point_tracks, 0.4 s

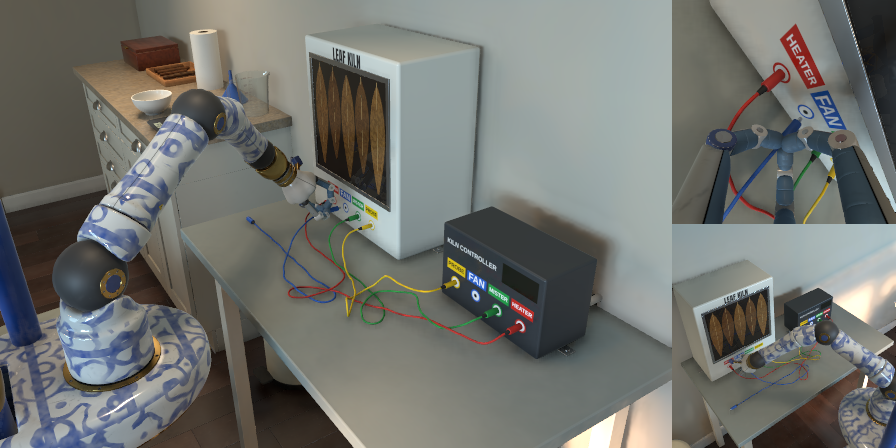R -21 -35 1609, 62 51 59, 71 -5 -71, 1, tips 0 -9 134, 5 3 131, -8 6 134. Base. Camera 758, -5 -89 -46
0: (295.4, 183.2, 1.538)
1: (323.9, 209.5, 1.617)
2: (329.6, 209.0, 1.602)
3: (0.000, -0.009, 0.134)
4: (0.005, 0.003, 0.131)
5: (-0.008, 0.006, 0.134)
base: (0.000, 0.000, 0.000)

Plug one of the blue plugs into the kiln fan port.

0: (298.2, 182.6, 1.543)
1: (326.6, 208.9, 1.621)
2: (332.1, 208.4, 1.607)
3: (0.000, -0.001, 0.128)
4: (-0.002, -0.001, 0.126)
5: (0.002, -0.001, 0.126)
